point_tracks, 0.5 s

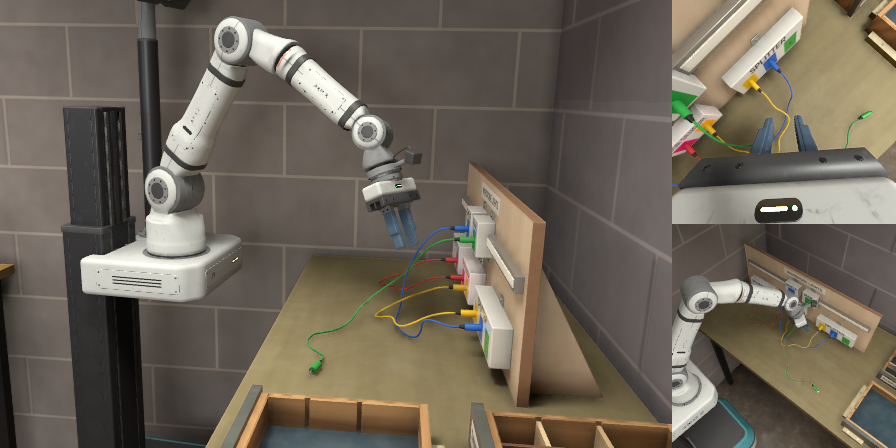R 137 33 1187, 29 95 -11, -72 14 -68, 29. Base. Camera 476, 2 -98 -21
0: (386.9, 182.2, 1.200)
1: (412.8, 238.0, 1.204)
2: (396.9, 242.0, 1.170)
base: (0.000, 0.000, 0.000)

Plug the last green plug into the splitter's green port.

0: (353.2, 213.0, 1.144)
1: (370.1, 275.5, 1.121)
2: (344.1, 276.4, 1.113)
